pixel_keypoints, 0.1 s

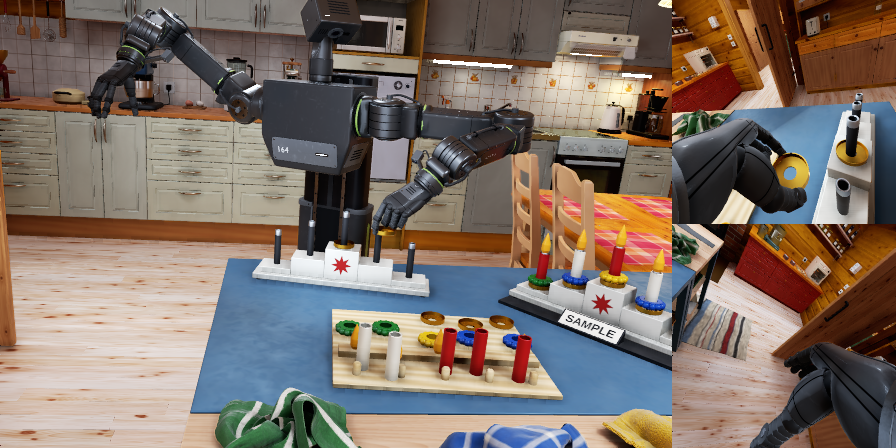R -490 -252 1335, -7 96 27, -42 22 -88, 81, tips 13 -10 103, 18 89 104, 3 90 105, -11 90 102, -24 88 86. L 103 8 1236, -33 79 52, 74 -13 66, 27, tips 13 -12 104, 12 -66 105, 5 -38 53, -8 -34 48, -18 -35 43. Base. Camera 480, 7 -96 -26

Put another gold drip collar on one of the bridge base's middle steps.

R282251500300331500267334500 L566419535549485530539489539t500492499i501508499m500500500r499499499l500501500 B500500500
